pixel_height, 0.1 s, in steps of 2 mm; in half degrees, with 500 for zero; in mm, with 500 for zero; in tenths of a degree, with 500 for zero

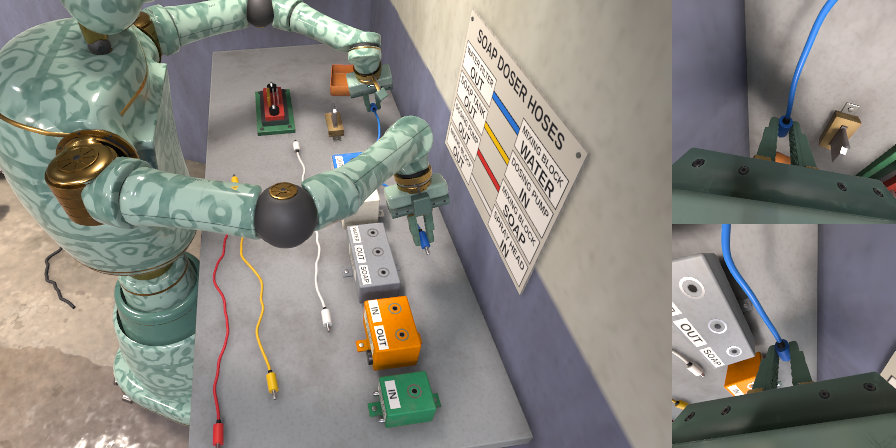R 172 714 631, 23 94 -25, 97 -18 18, 16. L 101 739 1136, 17 94 30, -98 20 -9, 16. Base. Camera 1690, 0 73 68, 100 0 0

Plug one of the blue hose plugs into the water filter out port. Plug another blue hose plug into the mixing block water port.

R415211502520504494484 L371092495483496488484 B500500500
